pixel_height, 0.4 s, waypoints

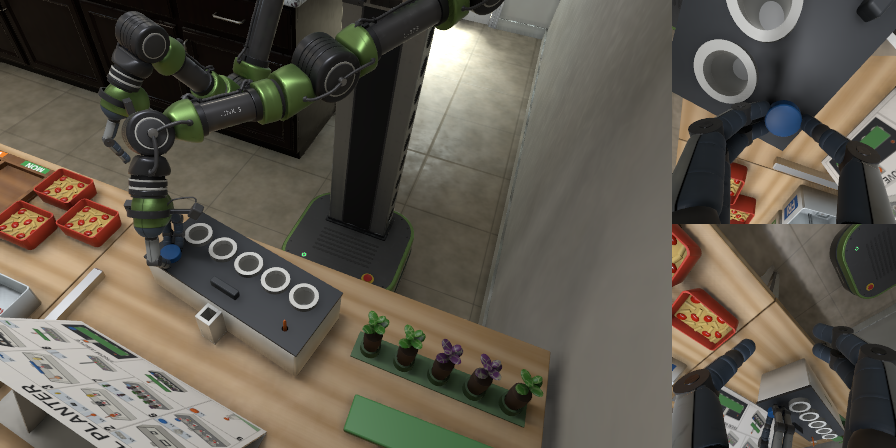R -382 638 750, 9 99 -11, 83 -1 56, 60, tips 0 -39 145, 12 38 146, -12 38 146. L -278 681 510, 2 100 1, -5 1 -100, 29, tips 0 24 145, 12 -22 146, -12 -22 146. Base. Camera 788, 4 75 66, 100 -6 0

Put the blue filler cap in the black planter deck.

R142149150500500500501t500500500i500500500m500501500 L168251106500501500500t500501500i500499500m500499500 B500500500
